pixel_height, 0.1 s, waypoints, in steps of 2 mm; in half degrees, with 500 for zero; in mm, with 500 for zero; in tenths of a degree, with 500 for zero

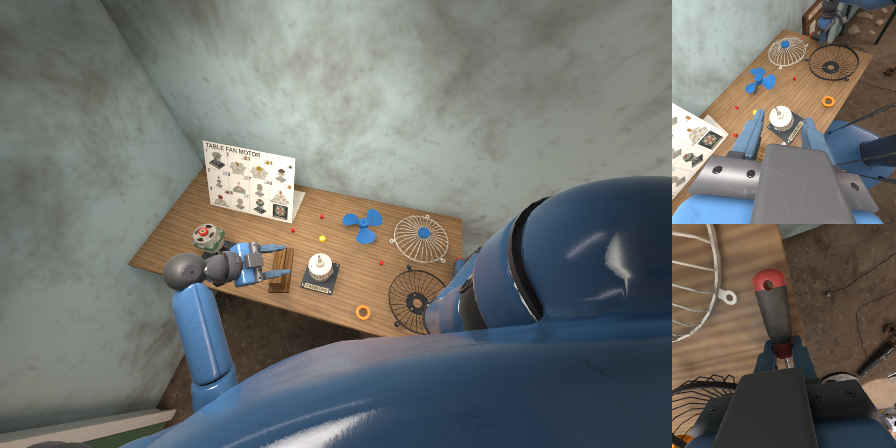R 479 925 330, 2 100 4, 94 0 -34, 25. L -145 596 265, 68 62 39, 24 31 -92, 54. Base. Camera 1752, 0 84 54, 100 0 0

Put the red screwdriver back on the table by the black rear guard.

R456279410500500500475 L280259578499500501500 B500500500
